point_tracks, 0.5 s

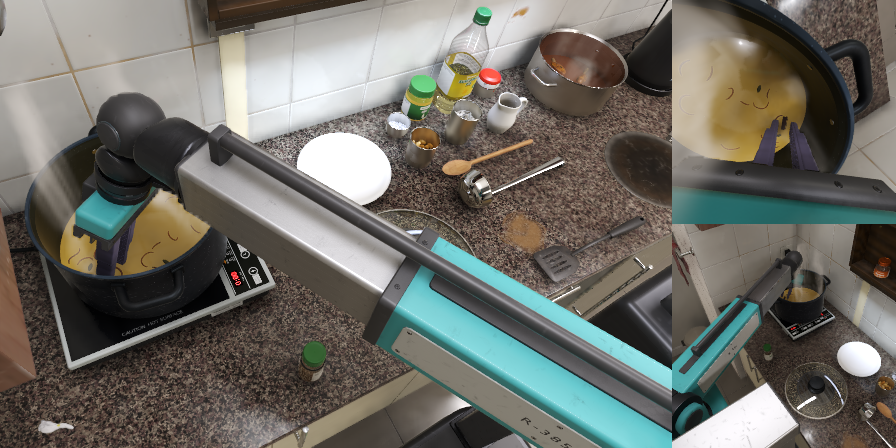R -333 58 730, -39 63 67, -24 64 -73, 21. Camera 807, 12 -55 -83
0: (118.9, 209.7, 0.649)
1: (118.7, 252.5, 0.745)
2: (102.9, 271.6, 0.715)

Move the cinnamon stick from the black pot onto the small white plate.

0: (116.0, 224.2, 0.670)
1: (116.3, 263.9, 0.765)
2: (100.8, 283.0, 0.735)
